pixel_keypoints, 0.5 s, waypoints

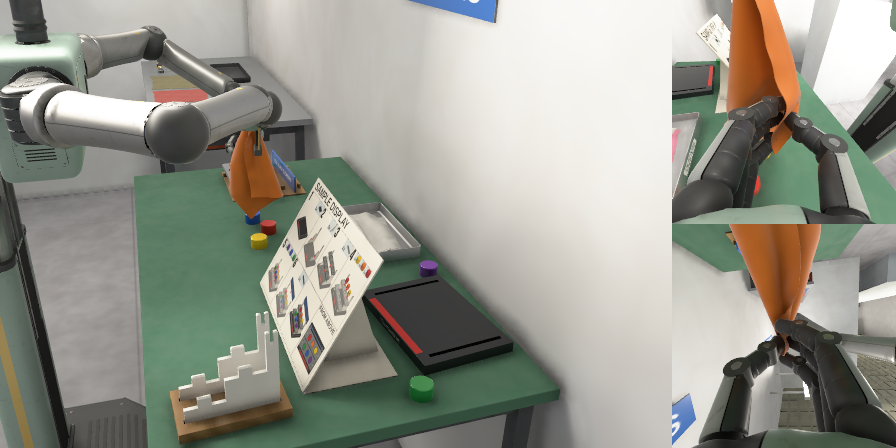R -206 -262 1558, -23 -8 97, -97 9 -22, 0, tips 0 -7 146, 23 -1 145, 0 10 149, -23 -1 145. L -253 -184 1700, -1 64 -77, -100 -2 0, 0, tips 0 9 146, 23 2 145, 0 -7 149, -23 3 145. Base. Camera 1617, 1 -90 -43

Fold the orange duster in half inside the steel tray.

R424330498421350498413351498t500509496i500500500m500491497r500500500 L403337498400384511411383513t500492496i500500500m500509497r500500500 B499500500
